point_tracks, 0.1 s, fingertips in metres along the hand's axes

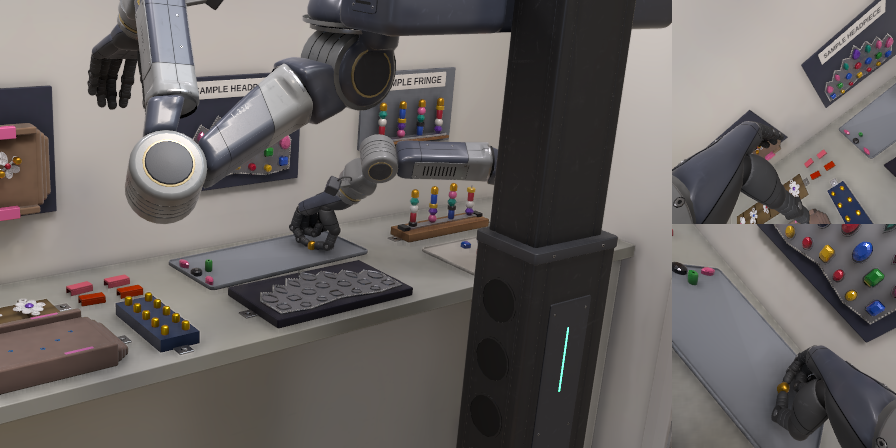R -46 49 1803, -10 94 34, -83 -27 50, 4, tips 18 33 105, 18 60 107, 6 44 72, -9 40 64, -21 39 58. L -300 -174 1392, -5 95 31, 57 28 -77, 96, tips 15 12 123, 21 -106 124, 4 -106 125, -13 -107 122, -28 -104 102. Base. Camera 1434, 6 -95 -31
0: (317.2, 189.4, 1.763)
1: (316.4, 250.1, 1.798)
2: (306.2, 246.6, 1.809)
3 thumb: (0.018, 0.033, 0.105)
4 index: (0.018, 0.060, 0.107)
5 middle: (0.006, 0.044, 0.072)
6 ring: (-0.009, 0.040, 0.064)
7 little: (-0.021, 0.039, 0.058)
10: (132.2, 24.8, 1.355)
11: (149.5, 114.1, 1.347)
12: (118.4, 99.5, 1.437)
13 thumb: (0.015, 0.012, 0.123)
14 index: (0.021, -0.106, 0.124)
15 middle: (0.004, -0.106, 0.125)
16 ring: (-0.013, -0.107, 0.122)
17 little: (-0.028, -0.104, 0.102)
base: (0.000, 0.000, 0.000)

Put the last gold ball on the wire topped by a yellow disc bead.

0: (319.4, 180.9, 1.760)
1: (317.8, 241.6, 1.795)
2: (309.3, 238.8, 1.805)
3 thumb: (0.019, 0.035, 0.105)
4 index: (0.019, 0.056, 0.107)
5 middle: (0.006, 0.044, 0.069)
6 ring: (-0.009, 0.040, 0.061)
7 little: (-0.020, 0.039, 0.056)
10: (132.2, 24.8, 1.355)
11: (149.4, 114.1, 1.347)
12: (118.3, 99.5, 1.437)
